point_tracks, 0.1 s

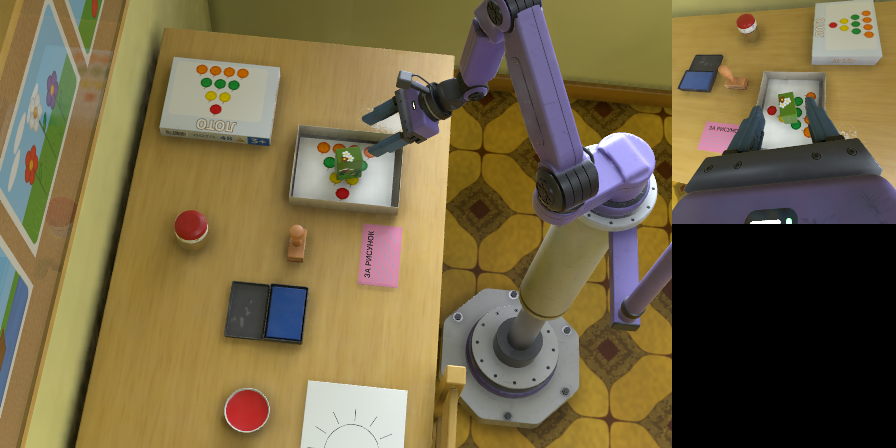R 71 -166 1862, -78 37 51, -15 -90 42, 58. Camera 1749, 3 -43 -90
0: (426.3, 105.9, 1.801)
1: (376.7, 151.7, 1.846)
2: (369.8, 115.7, 1.879)

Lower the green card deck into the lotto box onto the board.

0: (430.5, 101.3, 1.788)
1: (380.5, 147.5, 1.833)
2: (373.4, 111.5, 1.866)
